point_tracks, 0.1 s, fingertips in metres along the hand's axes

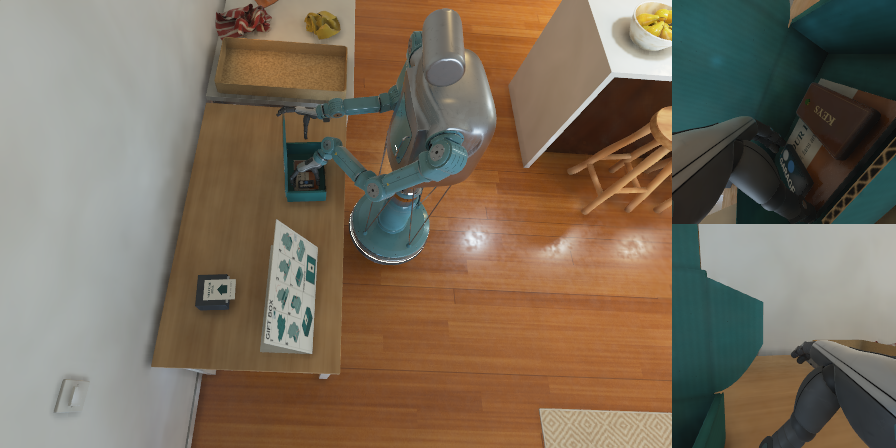R -201 -431 1779, -62 68 38, -77 -62 -14, 96, tips 15 -32 111, 21 125 112, 4 125 113. L -130 -178 1728, -4 74 67, 100 -3 10, 87, tips 15 4 124, 21 -98 125, 4 -98 125. Base. Camera 1544, 6 -40 -91
0: (306.0, 105.3, 1.734)
1: (300.2, 135.1, 1.787)
2: (279.8, 118.0, 1.770)
3 thumb: (0.015, -0.032, 0.111)
4 index: (0.021, 0.125, 0.112)
5 middle: (0.004, 0.125, 0.113)
10: (304.8, 158.6, 1.648)
11: (317.4, 181.8, 1.734)
12: (292.7, 182.3, 1.723)
13 thumb: (0.015, 0.004, 0.124)
14 index: (0.021, -0.098, 0.125)
15 middle: (0.004, -0.098, 0.125)
base: (0.000, 0.000, 0.000)

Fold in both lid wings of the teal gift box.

0: (306.0, 105.3, 1.734)
1: (300.1, 135.1, 1.787)
2: (279.9, 118.1, 1.770)
4 index: (0.021, 0.124, 0.113)
10: (304.8, 157.8, 1.643)
11: (317.4, 181.2, 1.728)
12: (292.6, 181.7, 1.718)
